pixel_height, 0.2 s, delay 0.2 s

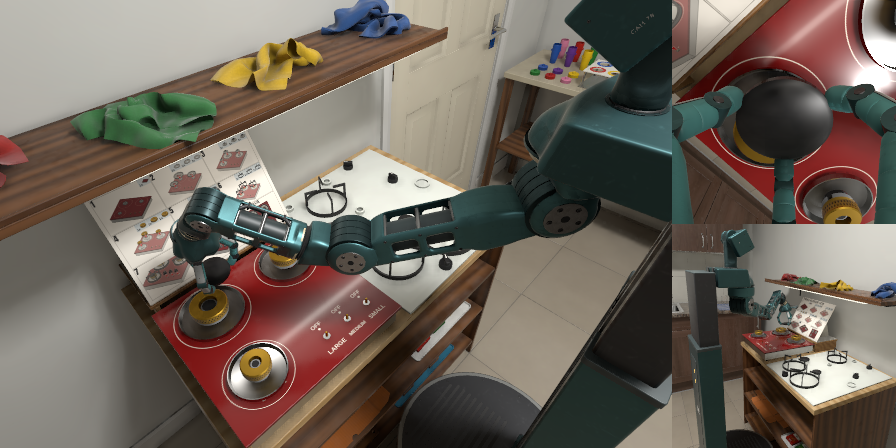R -317 665 596, -1 99 13, 91 6 -41, 72, tips 0 -44 152, 39 22 152, -38 22 152. Base. Camera 834, -4 67 74, 100 6 0

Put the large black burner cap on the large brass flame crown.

R205294139486494500485t500510498i487493497m513493497 B500500500
